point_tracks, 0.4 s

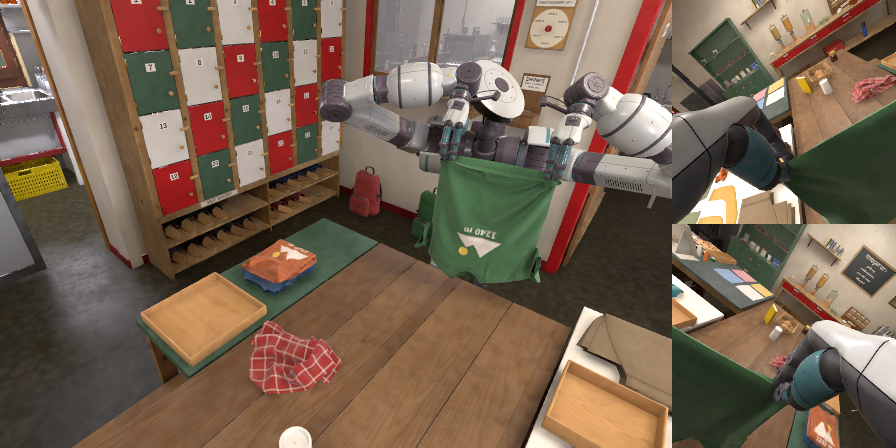R 360 -221 1187, -11 92 37, -50 27 -82, 0, tips 21 46 154, 32 63 155, 6 62 154. L 609 -143 1063, -9 92 37, 50 -28 82, 0, tips 21 -45 153, 30 -63 155, 6 -62 153. Base. Camera 902, 2 -86 -51
0: (457.7, 113.9, 1.142)
1: (449.8, 152.6, 1.195)
2: (448.2, 153.4, 1.179)
3: (0.021, 0.046, 0.154)
4: (0.032, 0.063, 0.155)
5: (0.006, 0.062, 0.154)
10: (564.3, 129.5, 1.018)
11: (550.7, 172.0, 1.071)
12: (550.5, 173.2, 1.055)
13: (0.021, -0.045, 0.153)
14: (0.030, -0.063, 0.155)
15: (0.006, -0.062, 0.153)
base: (0.000, 0.000, 0.000)

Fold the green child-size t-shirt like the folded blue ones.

0: (457.4, 115.3, 1.143)
1: (449.5, 154.0, 1.196)
2: (447.9, 154.8, 1.180)
3: (0.024, 0.069, 0.146)
4: (0.029, 0.048, 0.149)
5: (0.007, 0.057, 0.152)
10: (564.0, 130.7, 1.019)
11: (550.4, 173.1, 1.072)
12: (550.2, 174.4, 1.055)
13: (0.023, -0.065, 0.147)
14: (0.029, -0.050, 0.151)
15: (0.006, -0.059, 0.152)
